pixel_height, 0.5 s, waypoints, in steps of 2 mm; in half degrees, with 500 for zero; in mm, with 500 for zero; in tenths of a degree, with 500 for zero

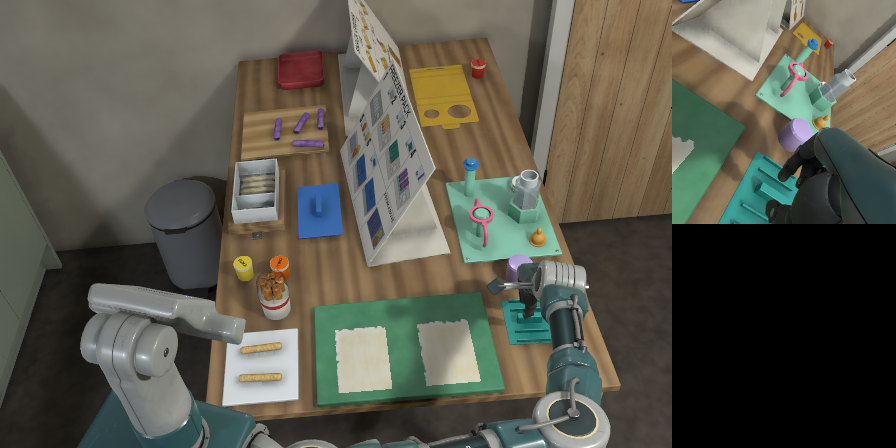R 285 1121 862, -1 100 1, 1 -1 100, 12, tips 15 28 124, 15 66 126, 6 44 74, -10 40 66, -21 39 60. Base. Camera 1995, -6 71 71, 100 8 0

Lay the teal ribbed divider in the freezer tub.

R530306429501500499501t500500500i500500500m500500500r500501499l500500500 B500500500
